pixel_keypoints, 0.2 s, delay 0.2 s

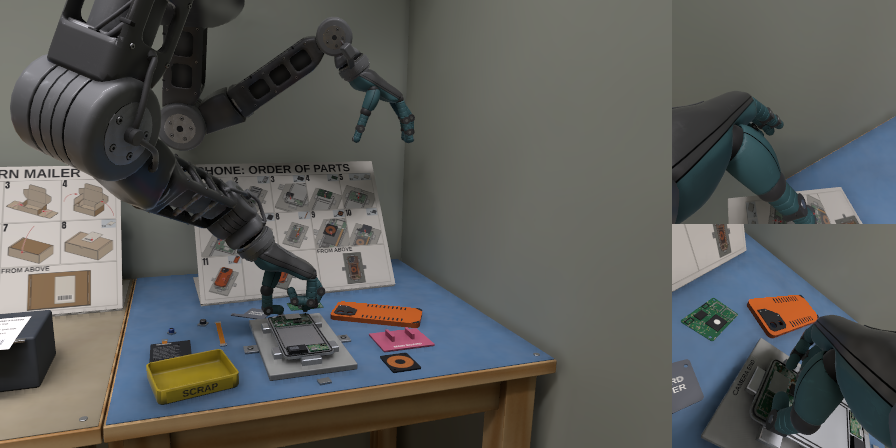R -74 158 917, 1 98 20, 96 -7 28, 18, tips 17 24 107, 17 70 108, 7 44 74, -10 40 66. L 98 -181 1092, -1 98 20, -95 5 -30, 96, tips 15 12 123, 21 -106 124, 4 -106 125, -13 -107 122. Base. Camera 368, 1 -98 -20

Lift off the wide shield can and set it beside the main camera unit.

R454537501446639501467635501t500501500i500499500m500500499r500500500 L548279500520369500571369500 B500500500
